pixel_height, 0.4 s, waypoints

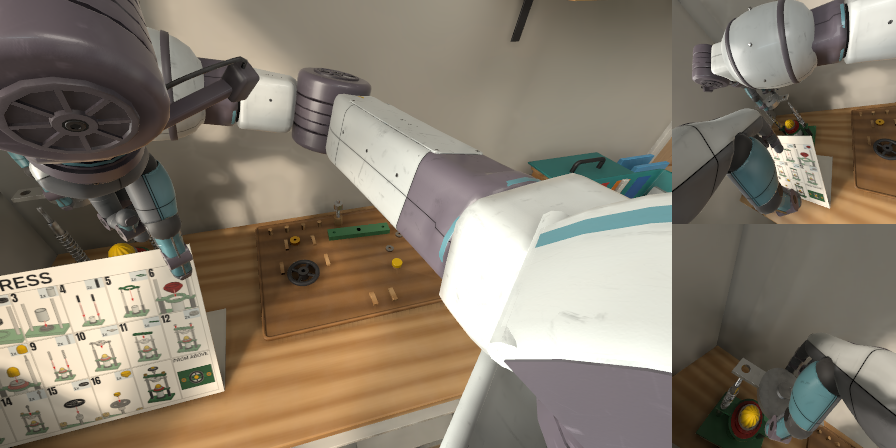R -479 309 460, 0 100 0, -31 0 95, 55, tips 22 8 153, 22 110 155, 9 56 78. L -210 253 248, 0 100 -1, 79 0 -62, 46, tips 21 -12 153, 21 -103 155, 8 -54 93. Base. Head -52 42. Camera 639, 0 66 75, 100 0 0

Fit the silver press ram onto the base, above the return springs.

R085200289500500500485t501521499i502480500m500500500 L156245386500500500499t500500500i500500500m500500499 B500500500
